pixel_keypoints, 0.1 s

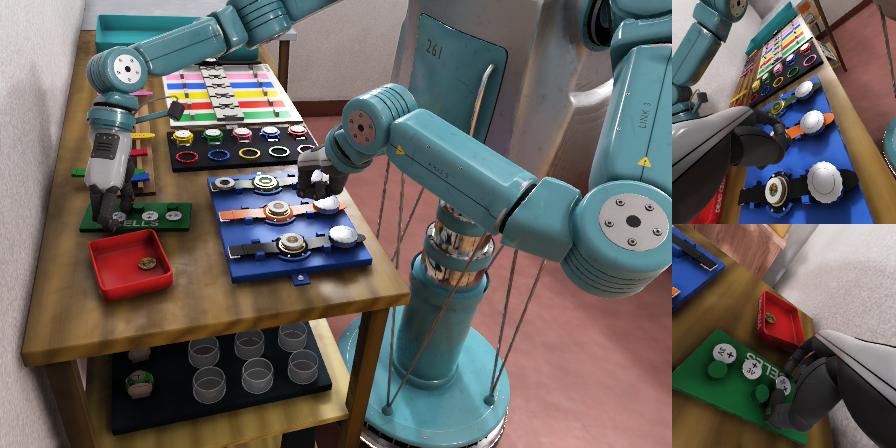R -332 -4 803, -11 81 57, -2 58 -82, 15, tips 18 26 106, 18 68 108, 7 43 74. L -25 -17 788, -9 82 56, 66 47 -58, 0, tips 33 -78 94, 29 -110 121, 5 -40 64. Base. Camera 1297, 11 -81 -57

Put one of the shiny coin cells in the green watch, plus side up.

R273391500288488498281504503t500503500i500497500m500500500 L489373500t500500500i500501500m500500500
